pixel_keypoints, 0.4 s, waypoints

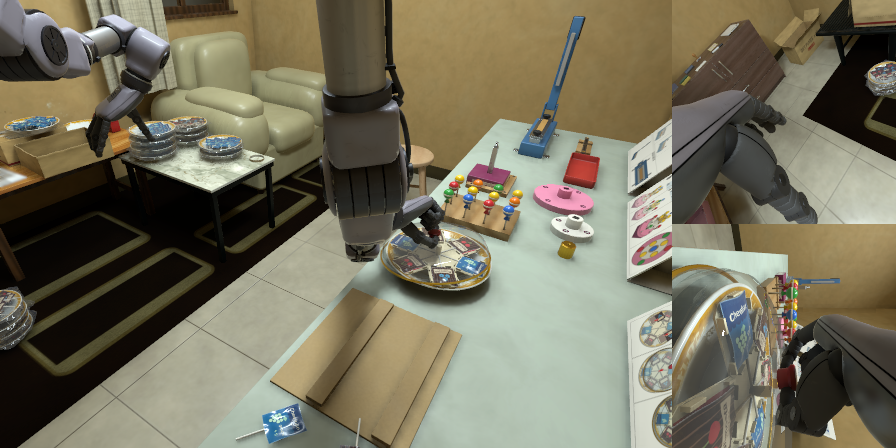R 229 32 889, 78 61 17, 36 -65 66, 6, tips 10 31 106, 22 59 107, 5 45 62, -12 43 56, -28 40 51. L -503 -194 958, -1 80 60, 85 -31 43, 96, tips 15 12 123, 26 -105 124, 5 -106 125, -16 -106 122, -40 -102 103. Base. Camera 572, 3 -84 -54

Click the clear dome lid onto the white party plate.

R562469495602523498604514493t506516495i499488494m500500500r500499500l500500500 L273302499 B500500500
